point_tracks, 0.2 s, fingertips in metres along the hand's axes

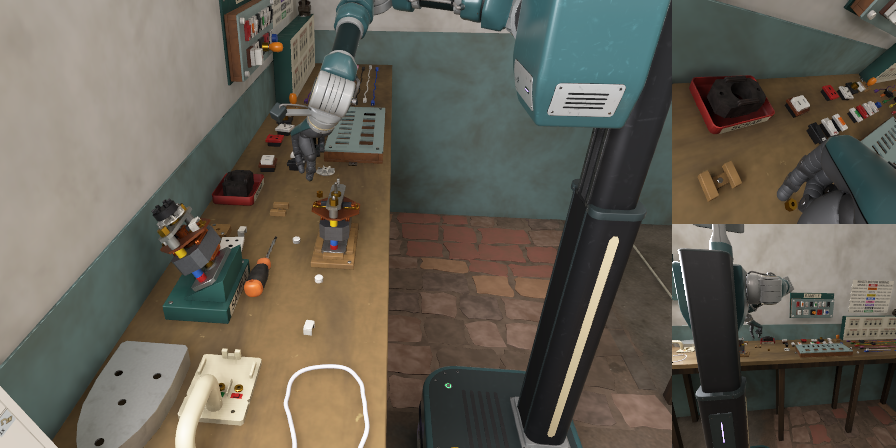R -67 -116 1111, 0 86 50, -44 -45 77, 15, tips 15 26 124, 15 68 126, 6 44 74, -10 40 66, -22 39 59. Base. Camera 1375, 0 -86 -51
0: (302.8, 117.0, 1.051)
1: (307.5, 173.0, 1.098)
2: (301.3, 167.1, 1.125)
3 thumb: (0.015, 0.026, 0.124)
4 index: (0.015, 0.068, 0.126)
5 middle: (0.006, 0.044, 0.074)
6 ring: (-0.010, 0.040, 0.066)
7 little: (-0.022, 0.039, 0.059)
base: (0.000, 0.000, 0.000)

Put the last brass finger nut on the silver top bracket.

0: (309.7, 117.3, 1.099)
1: (314.1, 170.8, 1.147)
2: (307.8, 165.2, 1.173)
4 index: (0.015, 0.067, 0.126)
5 middle: (0.006, 0.043, 0.074)
6 ring: (-0.010, 0.040, 0.065)
7 little: (-0.021, 0.039, 0.059)
